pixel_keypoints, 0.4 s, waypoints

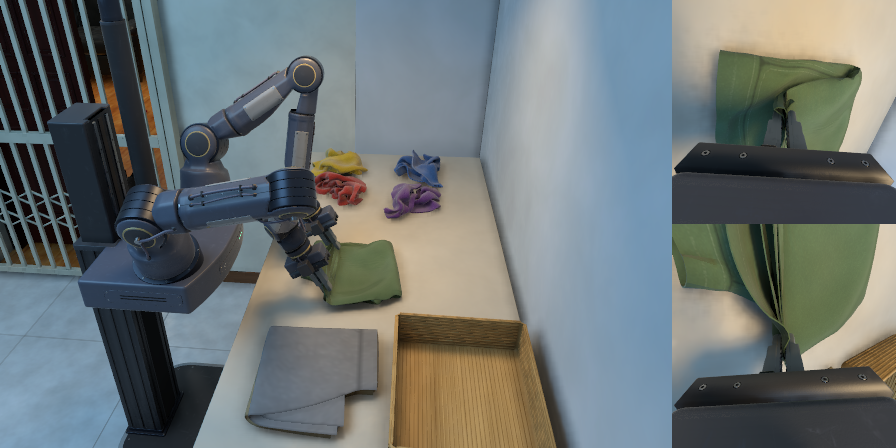R -27 169 1511, 50 76 40, 86 -38 -35, 5. L -4 66 1678, 51 76 40, 85 -39 -35, 6. Base. Camera 973, -1 -85 -52

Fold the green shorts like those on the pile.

R466543500481597502497588497 L477486500504527498491536502 B500500500
